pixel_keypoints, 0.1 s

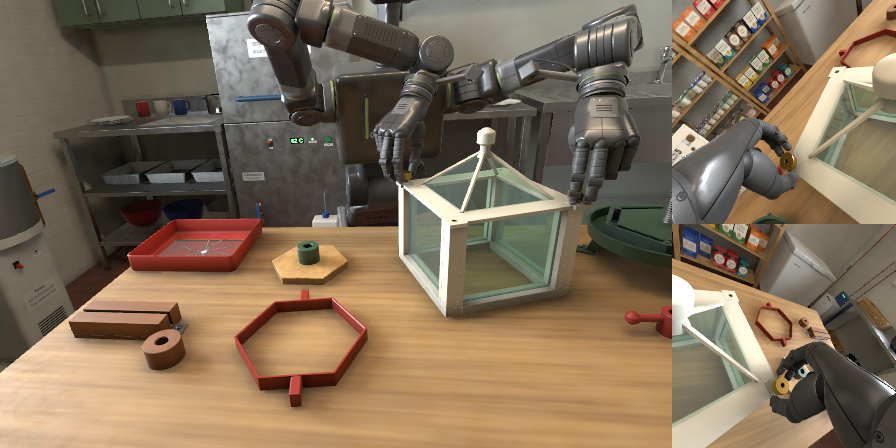R 132 -100 754, 7 92 39, -71 32 -63, 31, tips 16 24 124, 24 70 126, 6 70 125, -10 41 61, -21 39 55. L 373 -51 600, 7 91 40, 37 -40 84, 31, tips 15 -24 124, 24 -71 126, 7 -69 125, -10 -40 61, -21 -40 55. Base. Camera 399, -7 -92 -39

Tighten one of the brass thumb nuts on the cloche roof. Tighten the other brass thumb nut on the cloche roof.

R567325499570415507565426491t499500500i500500500m500500499r500500503l500500502 L756327500730440504750456497t500500500i500501500m500500500r500500502l500501504 B500500500
